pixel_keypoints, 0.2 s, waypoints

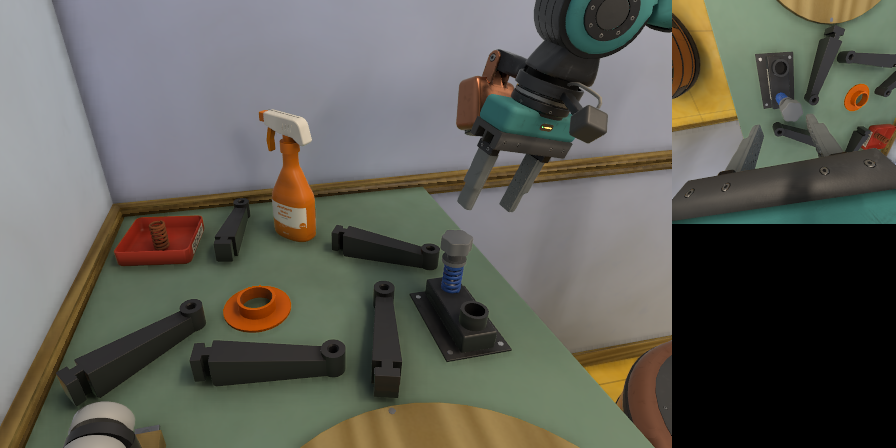R 192 -31 546, -26 82 51, -90 -2 -43, 60. Camera 424, -1 -86 -50

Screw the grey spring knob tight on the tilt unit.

R735318483678441512657454461
